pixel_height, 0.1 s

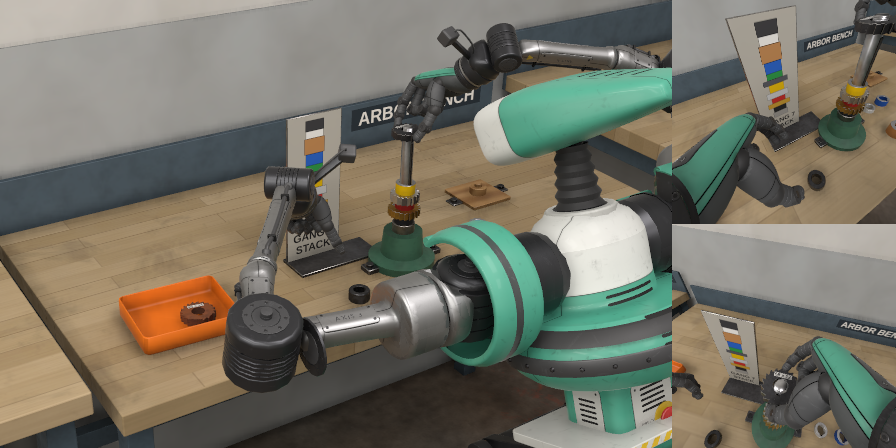R 140 688 1664, -44 87 -23, -47 -1 88, 34, tips 15 12 124, 15 78 125, 7 45 62, -10 43 56, -22 42 51. L 6 823 1512, 46 87 19, 37 1 -93, 68, tips 15 -5 124, 24 -88 125, 6 -89 125, -10 -40 66, -22 -39 60. Base. Camera 957, 1 47 88, 100 -2 0

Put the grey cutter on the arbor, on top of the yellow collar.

R407141241500500500485t502525496i503477495m500500501r500500500l500500500 L329234134500500500499t500500500i500500500m500500500l500500500 B500500500
